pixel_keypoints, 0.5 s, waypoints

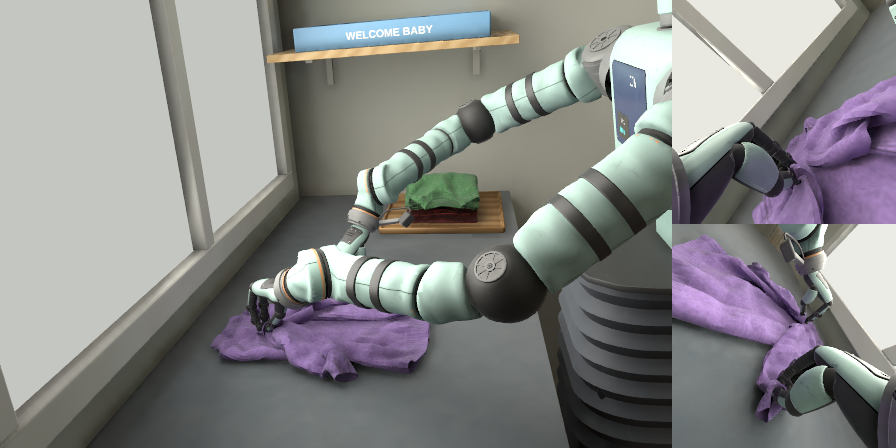R 30 121 1166, 9 94 33, -78 27 -57, 0, tips 14 37 102, 17 48 105, 3 45 103. L -124 168 1025, -21 82 52, 77 47 -43, 0, tips 13 -27 104, 17 -39 104, 4 -37 105. Base. Camera 1290, -9 -94 -32

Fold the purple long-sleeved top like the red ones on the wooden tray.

R509497495t501512495i500488495m500497499 L439563506433652504423639506t502479492i498514493m500506496 B500500500
